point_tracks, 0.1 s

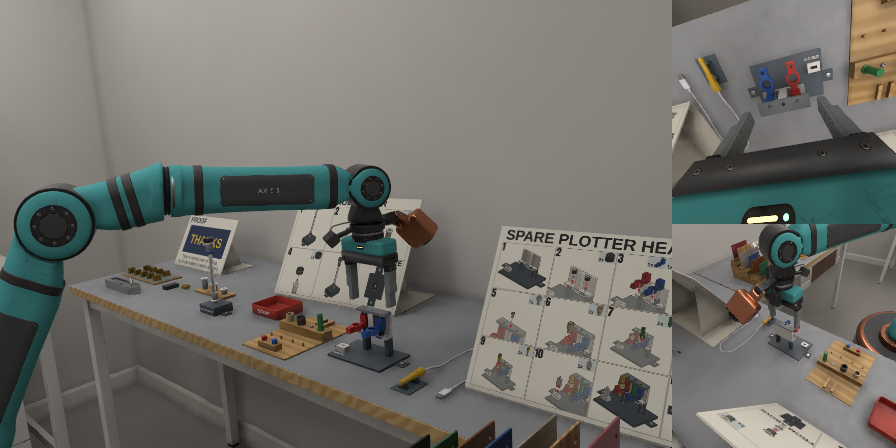R 72 146 1196, 7 98 17, -70 -7 71, 89. Camera 491, -8 -98 -18
0: (366.9, 237.1, 1.175)
1: (391.4, 300.0, 1.157)
2: (351.4, 291.3, 1.234)

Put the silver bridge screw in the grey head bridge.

0: (363.2, 236.6, 1.180)
1: (380.2, 297.4, 1.177)
2: (355.2, 292.0, 1.226)
